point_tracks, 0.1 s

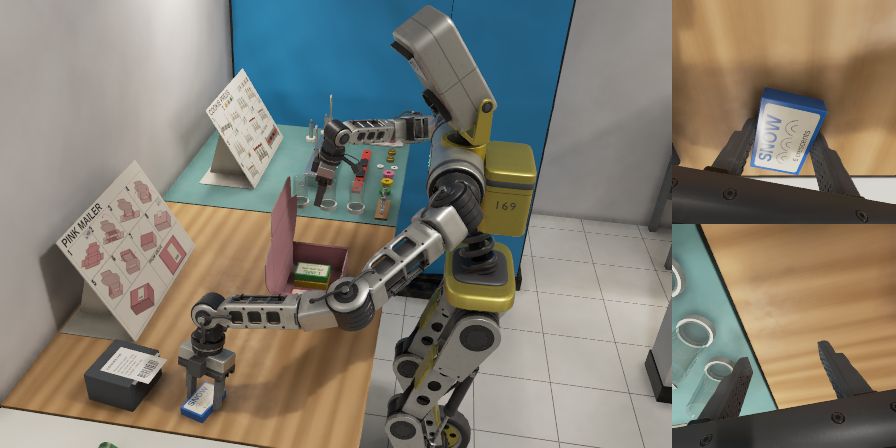R -46 -83 2002, -24 81 54, -15 52 -84, 70. L -279 369 1447, -12 93 35, 90 25 -36, 55. Base. Camera 1099, 3 -85 -52
0: (329.0, 159.6, 1.938)
1: (321.9, 187.4, 2.040)
2: (316.6, 202.1, 1.965)
10: (206.5, 347.9, 1.405)
11: (218.2, 402.9, 1.433)
12: (188.9, 390.7, 1.461)
base: (0.000, 0.000, 0.000)

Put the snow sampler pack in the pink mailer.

10: (206.3, 344.5, 1.400)
11: (217.5, 399.7, 1.429)
12: (189.0, 387.8, 1.455)
